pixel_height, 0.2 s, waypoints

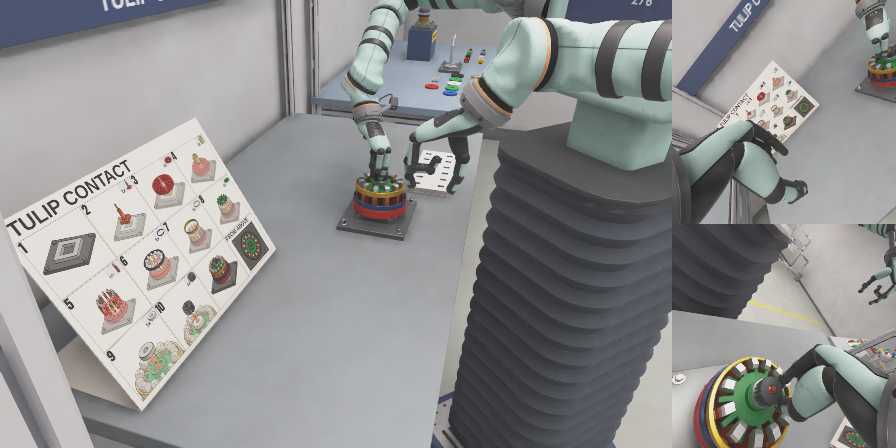R 96 452 969, 1 100 0, 26 0 -97, 1, tips 3 30 102, 13 49 105, 5 38 53. L 132 291 596, 0 100 0, 95 0 -32, 25, tips 13 -13 104, 13 -66 106, 5 -36 62. Base. Camera 563, 0 51 86, 100 -1 0

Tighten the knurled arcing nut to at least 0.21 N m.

R378173111500500500499t510505500i502491497m500500500 L431182273500500500501t500499500i500501500m500500500 B500500500
